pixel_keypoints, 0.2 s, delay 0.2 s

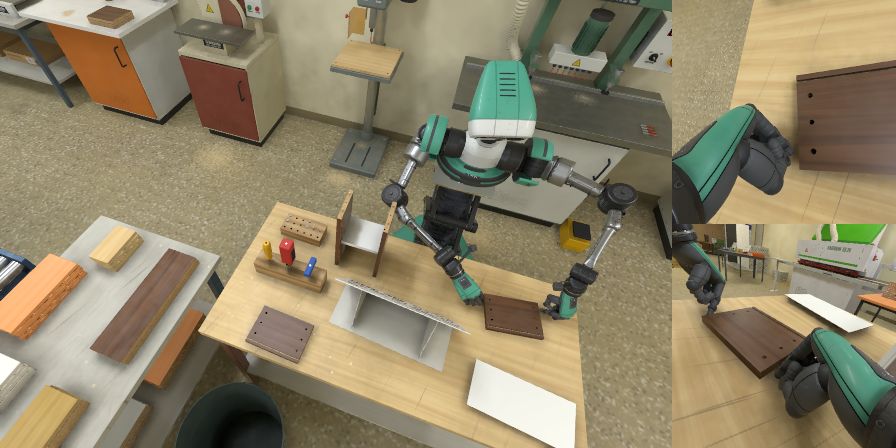R 549 286 1305, 53 59 61, 27 56 -78, 0, tips 21 44 80, 17 48 124, 6 44 74, -10 40 66, -22 39 60. L 785 325 1284, -28 30 91, -24 -94 24, 0, tips 21 -44 81, 18 -46 124, 6 -44 74, -10 -40 66, -22 -39 60. Base. Camera 1209, 3 -60 -80

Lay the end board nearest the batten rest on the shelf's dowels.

R634588500641607500644612500t500500500i500499500m500500500r500500500l500500500 L731622501702622501704630501t500500500i499497501m500500500r500500501l501500500 B500500500
